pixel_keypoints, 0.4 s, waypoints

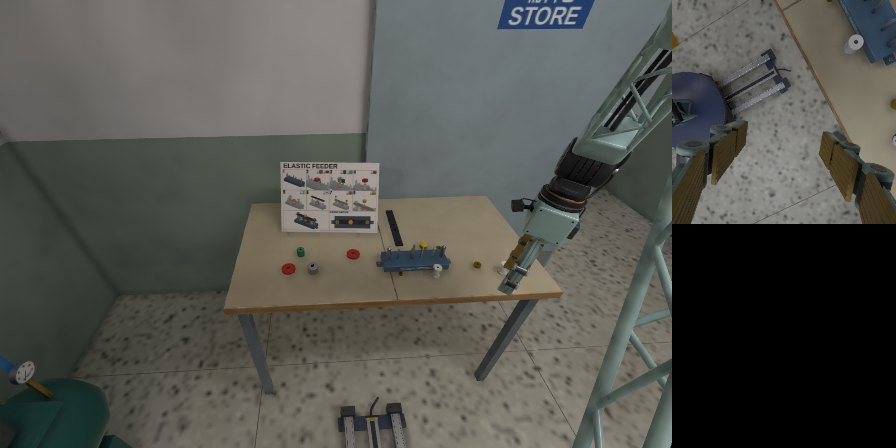R 478 139 831, -12 79 60, 54 -45 71, 97. Camera 1670, 0 -78 -63

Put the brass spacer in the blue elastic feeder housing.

R655522583647588578634553569
